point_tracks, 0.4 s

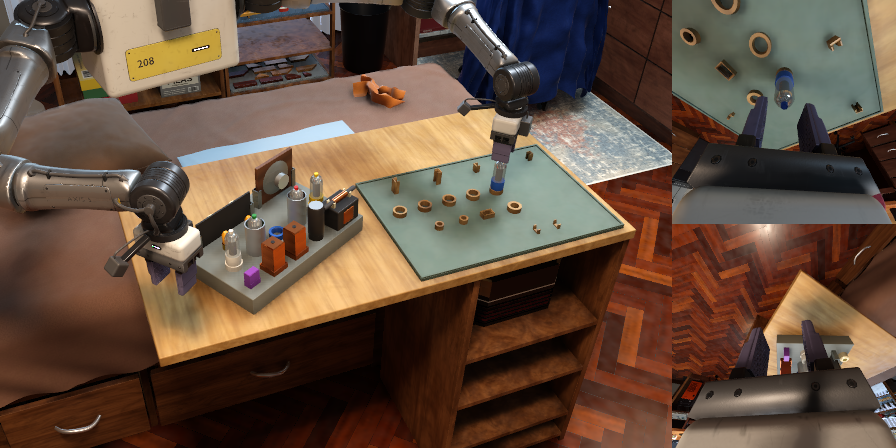R -266 88 1246, -2 78 62, -89 -30 35, 42. L 375 -164 1703, -1 78 62, 41 -56 72, 40. Base. Camera 1829, 1 -78 -62
0: (163.5, 219.5, 1.172)
1: (188.2, 283.1, 1.236)
2: (157.3, 270.9, 1.257)
10: (511.0, 102.7, 1.628)
11: (505.8, 143.4, 1.724)
12: (499.0, 156.5, 1.681)
base: (0.000, 0.000, 0.000)

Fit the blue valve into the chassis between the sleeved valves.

0: (163.5, 219.5, 1.172)
1: (188.2, 283.1, 1.235)
2: (157.3, 270.9, 1.257)
10: (508.4, 115.9, 1.647)
11: (503.3, 155.5, 1.743)
12: (496.8, 168.8, 1.700)
